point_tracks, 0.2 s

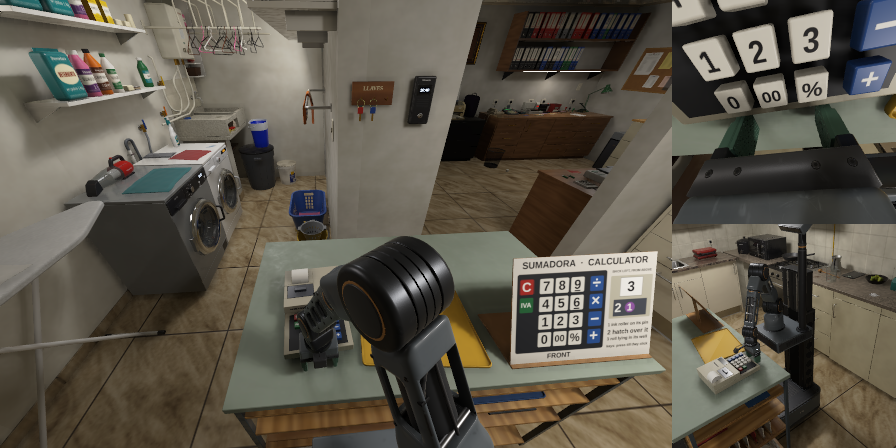R -45 377 651, 0 82 57, 99 -9 12, 70. Base. Camera 702, 0 -82 -57
0: (316.9, 334.9, 0.583)
1: (302.5, 361.4, 0.645)
2: (335.0, 356.3, 0.656)
base: (0.000, 0.000, 0.000)

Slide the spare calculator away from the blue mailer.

0: (316.9, 334.2, 0.584)
1: (302.6, 360.7, 0.647)
2: (334.9, 355.6, 0.658)
